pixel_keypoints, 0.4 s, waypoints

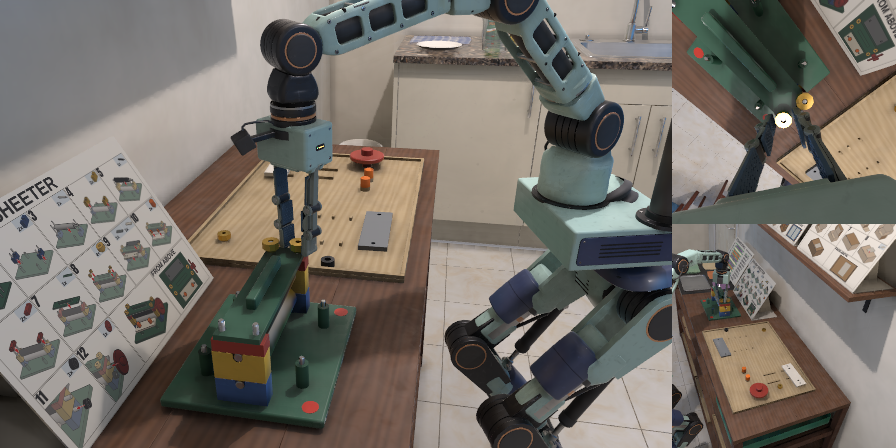R -59 19 882, 0 90 43, -79 -27 56, 33. Base. Camera 548, -1 -90 -44

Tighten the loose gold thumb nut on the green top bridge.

R458397495478514500444503490 B500500500
